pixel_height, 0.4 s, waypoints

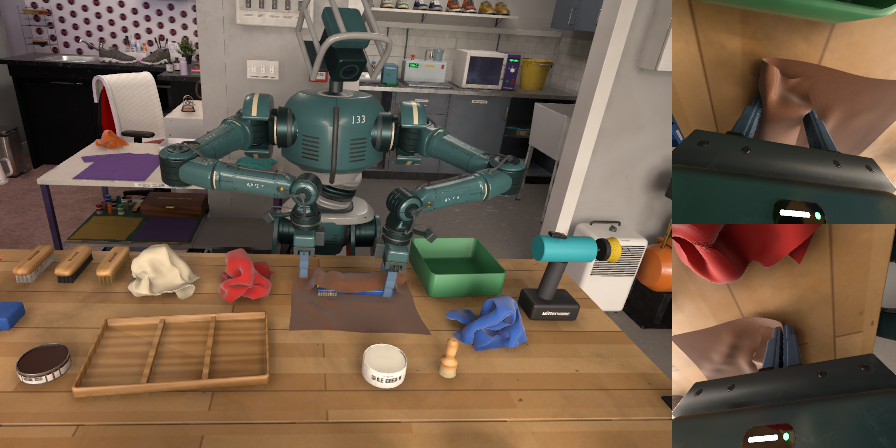R -45 573 945, 0 100 0, -3 0 100, 2. L 151 588 930, -9 100 1, 3 1 -100, 56. Base. Camera 604, 2 43 90, 100 -6 0

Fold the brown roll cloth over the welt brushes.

R302269033498500497501 L385283015500500500499 B500500500
